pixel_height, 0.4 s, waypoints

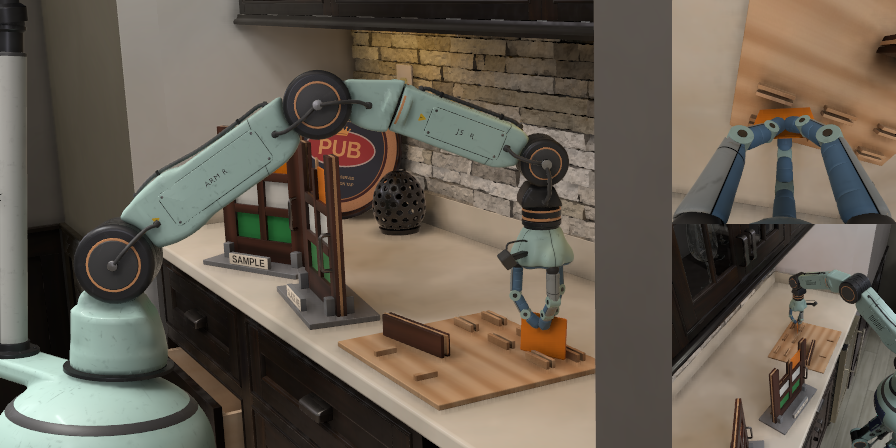R 292 541 1669, -1 100 0, -25 0 97, 2, tips 0 -6 147, 7 4 147, -10 7 148. Base. Camera 615, -1 22 98, 100 5 0

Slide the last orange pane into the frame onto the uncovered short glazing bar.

R541302099500500500498t500505497i495497497m507495496 B500500500
